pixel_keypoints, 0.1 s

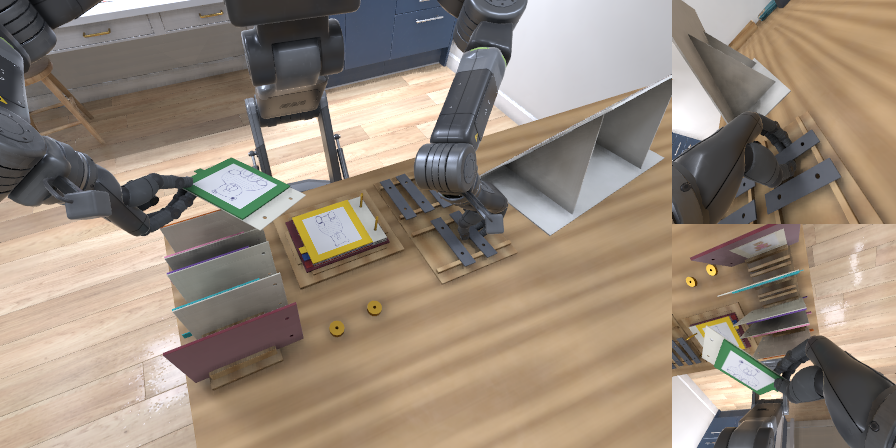R -218 -52 507, 49 -42 77, -18 81 56, 0, tips 16 40 124, 25 54 126, 7 54 124, -10 43 56, -22 42 51. L 264 14 679, 2 61 79, -92 32 -22, 20, tips 15 -30 124, 23 -65 125, 7 -64 125, -10 -40 61, -20 -37 57. Base. Camera 556, 0 -62 -79

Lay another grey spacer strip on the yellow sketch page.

R266496499348436500349454500t502525489i497489496m498489494r500499500l501499501 L657443493630511497642504492t501489497i499504499m500506498r500500500l501500500 B500500500
